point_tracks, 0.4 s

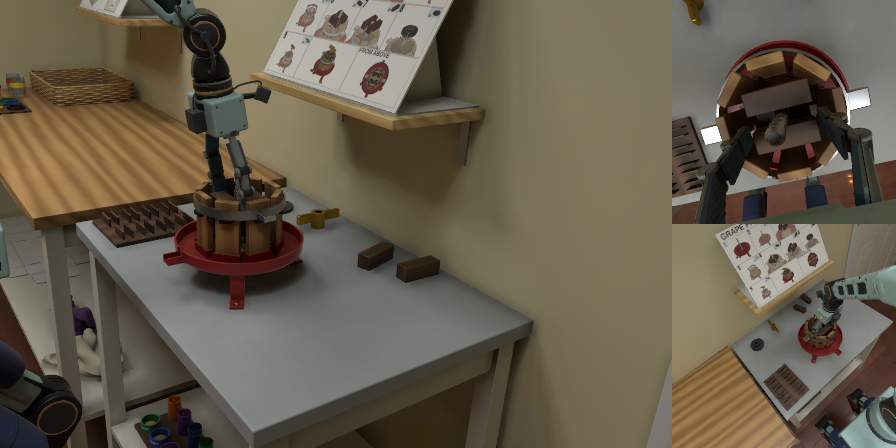R -183 -54 1154, 9 88 46, 58 33 -74, 90. Base. Camera 550, 5 -93 -37
0: (219.8, 128.1, 1.099)
1: (217.4, 183.7, 1.195)
2: (246.4, 202.1, 1.113)
base: (0.000, 0.000, 0.000)

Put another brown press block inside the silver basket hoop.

0: (218.3, 102.7, 1.097)
1: (217.6, 162.8, 1.190)
2: (249.9, 175.2, 1.110)
